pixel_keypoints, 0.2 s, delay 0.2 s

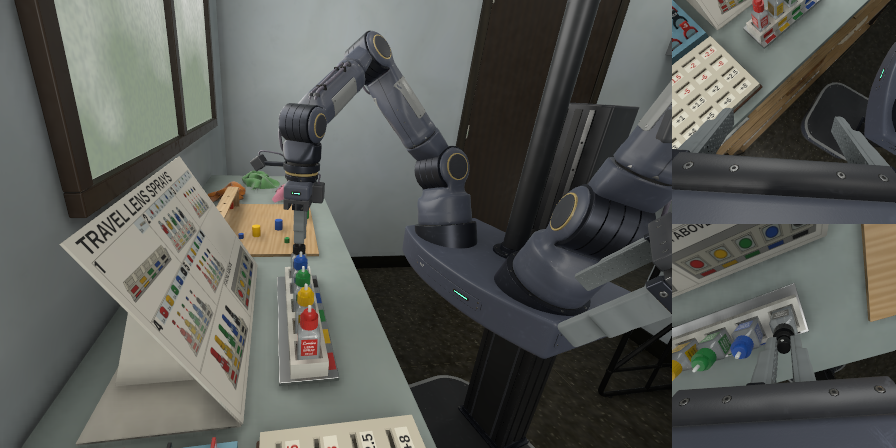R -74 23 696, -6 93 37, 8 -36 93, 14. L 244 75 327, -50 58 64, 64 -25 72, 110. Base. Camera 410, 6 -93 -37

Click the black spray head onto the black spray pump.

R465433502461524492465510511 L883507500753576500740661500 B500500500
